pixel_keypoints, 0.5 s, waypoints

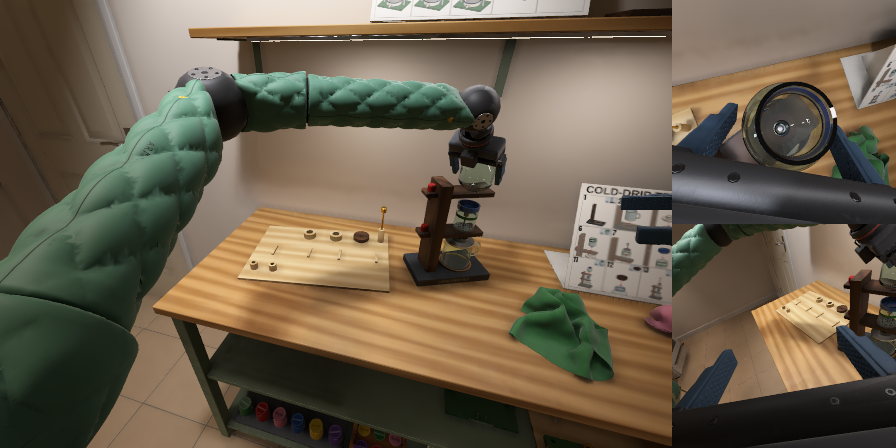R 406 -9 391, -80 -3 60, 56 -37 74, 110. L 360 -129 753, 38 49 78, 73 36 -58, 98. Camera 596, -1 -86 -52

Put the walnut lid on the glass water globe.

R904490499813518499792466499 L633327389661396399610380408
